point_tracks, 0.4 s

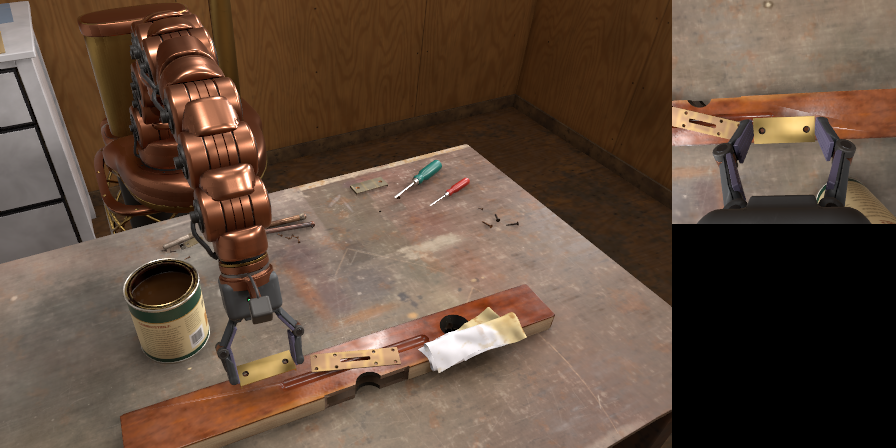R -95 192 747, 15 95 27, -93 23 -29, 77. Camera 697, 1 -78 -63
0: (247.6, 283.2, 0.715)
1: (298.5, 354.1, 0.761)
2: (229.7, 375.7, 0.733)

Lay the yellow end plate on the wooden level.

0: (247.4, 305.4, 0.727)
1: (294.2, 375.4, 0.771)
2: (233.0, 395.2, 0.746)
